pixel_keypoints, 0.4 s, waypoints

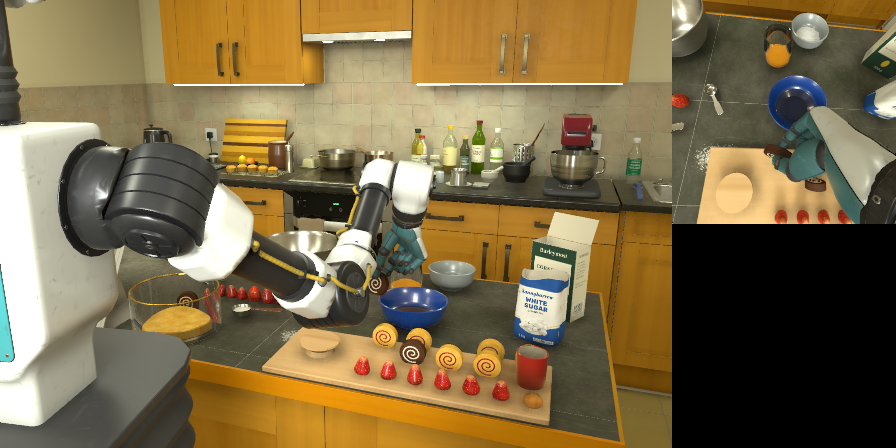R 91 103 1190, -54 83 15, 59 24 77, 2, tips 15 34 124, 16 57 125, 6 44 64, -10 41 57, -22 41 52. Base. Camera 557, -1 -97 -25

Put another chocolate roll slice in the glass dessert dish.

R523489532489551551494555543t500510497i502489496m500500500r500500500l500500500 B500499500
